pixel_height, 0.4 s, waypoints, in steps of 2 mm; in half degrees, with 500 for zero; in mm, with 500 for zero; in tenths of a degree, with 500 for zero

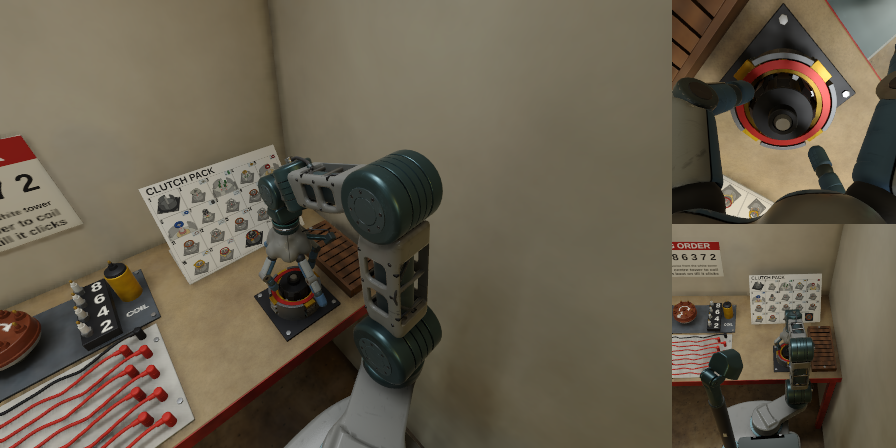R -110 588 503, 0 100 0, -77 0 -64, 89, tips 0 -54 159, 124 0 138, 0 54 158, -124 0 138. Base. Camera 1565, 0 64 77, 100 0 0

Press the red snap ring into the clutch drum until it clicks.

R294266527500500500499t500500499i500500500m500499499r501500501 B500500500
